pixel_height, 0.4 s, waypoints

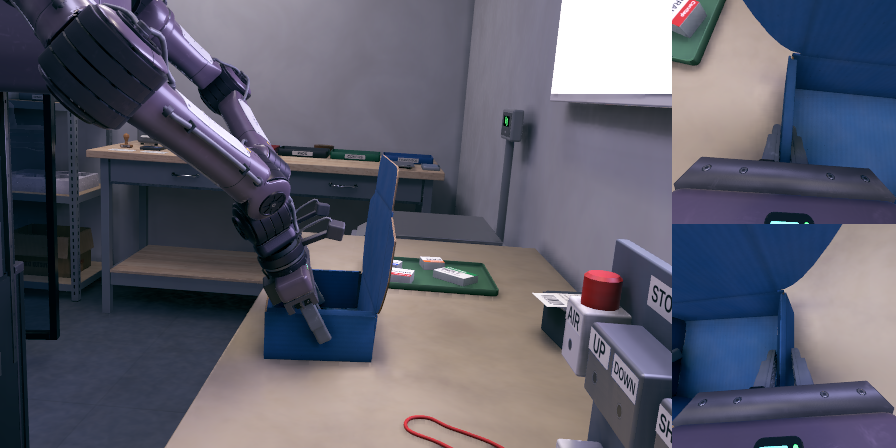R -2 359 962, 44 87 21, 14 17 -98, 21. L -13 385 1203, 51 86 2, 6 -1 -100, 9. Base. Camera 408, 1 20 98, 100 -6 0

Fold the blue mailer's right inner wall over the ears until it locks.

R324337037482510491487 L316301011501499497491 B500500500
